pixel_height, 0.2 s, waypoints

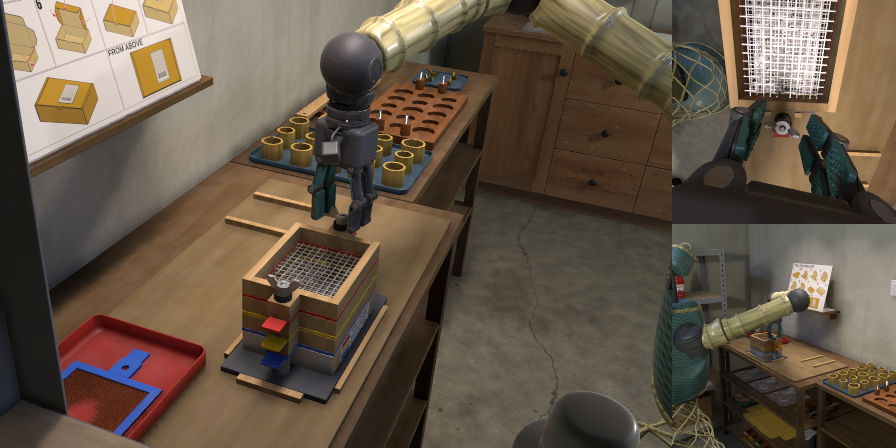R 40 503 966, 0 100 0, -82 0 58, 54. Base. Camera 675, 3 48 88, 100 -6 0

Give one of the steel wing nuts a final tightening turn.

R341211172500508500500 B500500500
